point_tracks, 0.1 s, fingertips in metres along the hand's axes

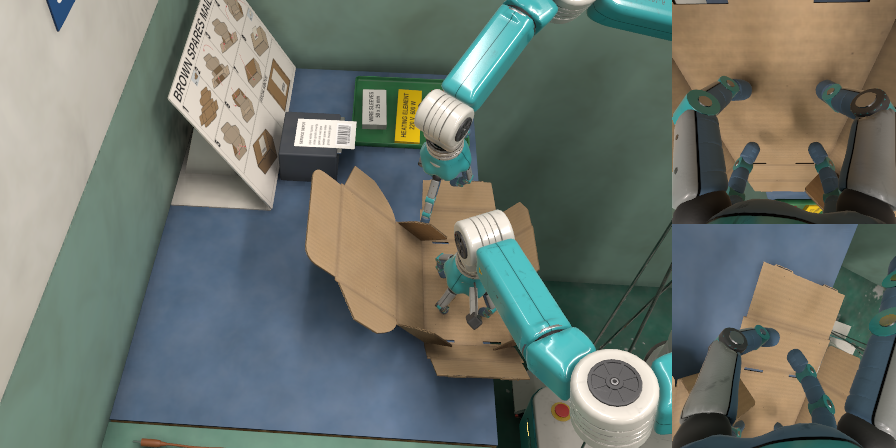R 196 -81 1299, 15 37 92, 89 36 -29, 15, tips 0 -15 122, 94 0 110, 0 13 123, -93 0 111. L 214 114 1230, 2 44 90, -75 60 -28, 75, tips 0 44 123, 45 0 123, 0 -44 123, -44 0 123. Base. Camera 1821, 0 -64 -77
0: (444.2, 146.0, 1.189)
1: (436.2, 174.0, 1.304)
2: (454.5, 180.7, 1.294)
3 thumb: (0.000, -0.015, 0.122)
4 index: (0.094, 0.000, 0.110)
5 middle: (0.000, 0.013, 0.123)
6 ring: (-0.093, 0.000, 0.111)
10: (473.1, 262.7, 1.122)
11: (442.4, 308.7, 1.216)
12: (482.1, 273.0, 1.243)
13 thumb: (0.000, 0.044, 0.123)
14 index: (0.045, 0.000, 0.123)
15 middle: (0.000, -0.044, 0.123)
16 ring: (-0.044, 0.000, 0.123)
base: (0.000, 0.000, 0.000)

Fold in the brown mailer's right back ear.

0: (451.2, 124.0, 1.230)
1: (438.2, 158.1, 1.342)
2: (457.8, 163.9, 1.333)
4 index: (0.096, 0.000, 0.109)
5 middle: (0.000, 0.016, 0.123)
6 ring: (-0.102, 0.000, 0.103)
10: (472.4, 266.9, 1.128)
11: (441.8, 311.8, 1.223)
12: (481.8, 275.6, 1.249)
13 thumb: (0.000, 0.045, 0.123)
14 index: (0.045, 0.000, 0.124)
16 ring: (-0.045, 0.000, 0.123)
